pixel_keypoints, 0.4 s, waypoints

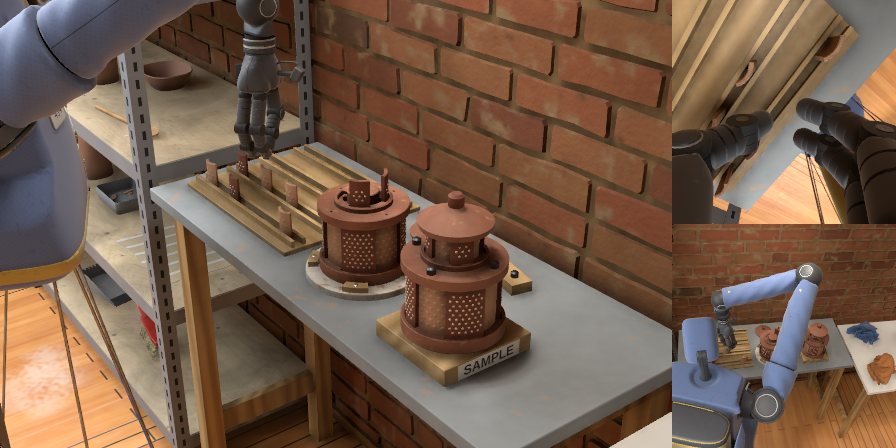R -138 -152 1787, 1 92 39, -38 36 -85, 19, tips 0 -22 177, 15 20 178, -15 20 178. Base. Camera 826, -3 -89 -45

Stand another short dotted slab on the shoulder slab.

R400310541410394539391400543t500500500i500500500m500500500 B500500500
